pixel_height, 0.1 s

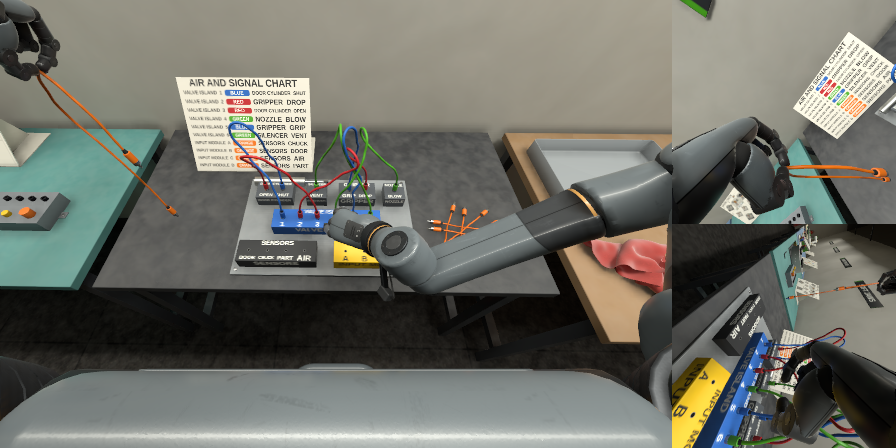R 33 517 328, 16 73 67, -96 -6 28, 9, tips 18 28 107, 26 64 109, 6 44 75, -13 40 66. L -472 222 428, -34 94 0, 2 1 -100, 0, tips 18 -38 108, 24 -52 109, 6 -45 63, -14 -43 56. Base. Head 0 57. Camera 714, 0 84 54, 100 0 0

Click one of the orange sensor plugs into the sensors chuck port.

R349225197500500500501t500500500i500500500m500500500r500500500 L036071493500500500501t500494497i499505497m500500500r500500500 B500500500
